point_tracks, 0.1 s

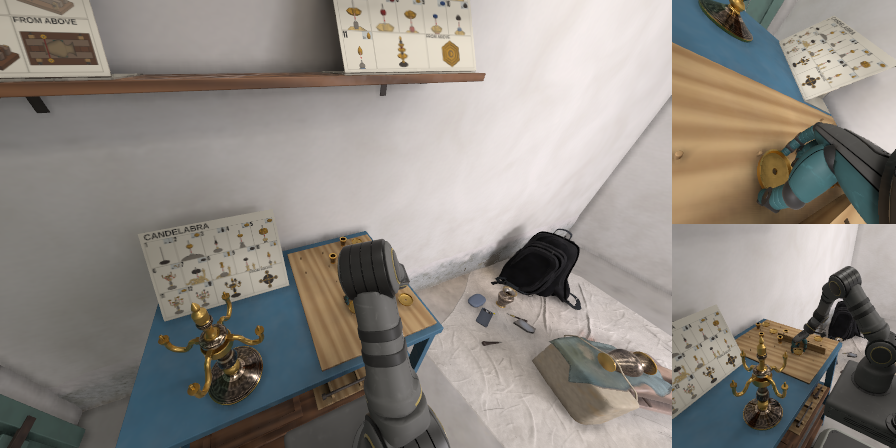R 69 283 776, 0 81 59, -91 -24 33, 32, tips 12 8 104, 13 68 105, 5 37 62. Base. Camera 707, 0 -81 -59
0: (356.9, 282.0, 0.705)
1: (361.9, 307.5, 0.767)
2: (347.8, 302.1, 0.784)
3: (0.012, 0.008, 0.104)
4: (0.013, 0.068, 0.105)
5: (0.005, 0.037, 0.062)
base: (0.000, 0.000, 0.000)

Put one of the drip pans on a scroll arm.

0: (356.7, 279.6, 0.700)
1: (359.6, 304.5, 0.764)
2: (349.7, 300.9, 0.776)
3: (0.013, 0.019, 0.103)
4: (0.014, 0.057, 0.104)
5: (0.005, 0.037, 0.060)
